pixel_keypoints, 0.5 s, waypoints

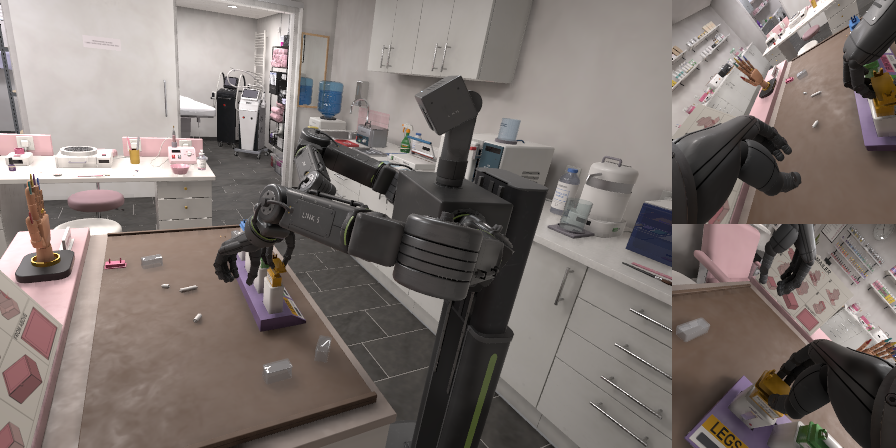R -140 93 950, -11 93 34, -85 9 -51, 18, tips 12 23 104, 17 54 105, 3 54 105, -11 53 102, -23 51 92. L -188 105 786, -10 93 35, 89 24 -38, 24, tips 12 -21 105, 18 -57 105, 3 -58 106, -10 -58 102, -23 -60 92. Base. Camera 1452, 10 -93 -35

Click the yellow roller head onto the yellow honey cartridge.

R443486509444555505435557514t500521492i500489496m500496498r501497499l500501500 L430572518436662500419637533t500511500i500489500m501489500r500489500l500489500 B500500500
